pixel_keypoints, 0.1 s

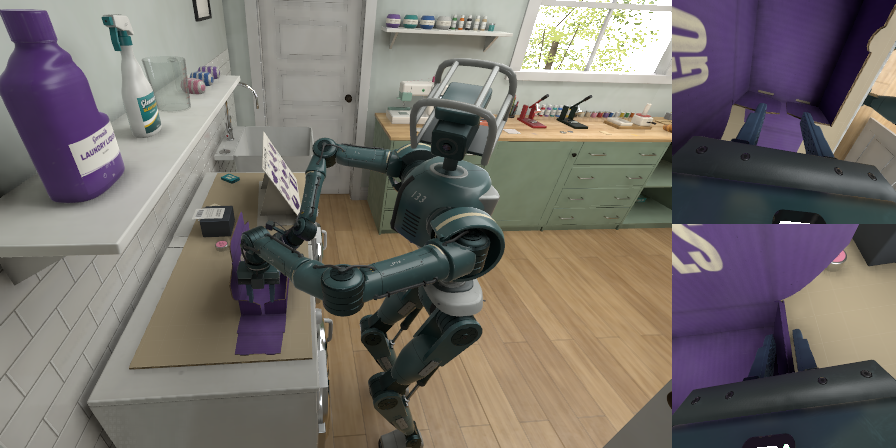R -255 127 1185, -74 52 42, -8 -69 72, 25. L -216 213 995, -5 83 56, 100 0 9, 48. Base. Camera 1671, 4 -83 -55

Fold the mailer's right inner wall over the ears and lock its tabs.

R449527504426559509427547502 L423566507440611506414612506 B500500500
